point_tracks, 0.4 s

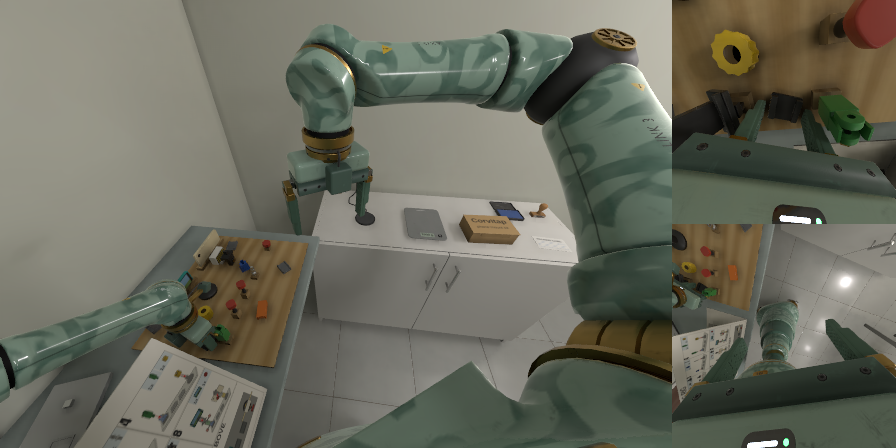R -10 -12 395, 0 75 67, 91 -28 31, 110. L -358 316 607, 0 75 66, 91 28 -31, 51. Base. Camera 1527, 0 -74 -67
0: (327.6, 150.7, 0.315)
1: (293.4, 226.4, 0.375)
2: (361.3, 206.8, 0.415)
10: (182.9, 319.1, 0.527)
11: (212.4, 345.5, 0.596)
12: (193.4, 333.8, 0.618)
base: (0.000, 0.000, 0.000)

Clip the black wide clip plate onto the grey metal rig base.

0: (327.6, 150.7, 0.315)
1: (293.5, 226.4, 0.375)
2: (361.3, 206.8, 0.415)
10: (182.8, 319.3, 0.527)
11: (209.5, 343.7, 0.599)
12: (196.2, 335.5, 0.615)
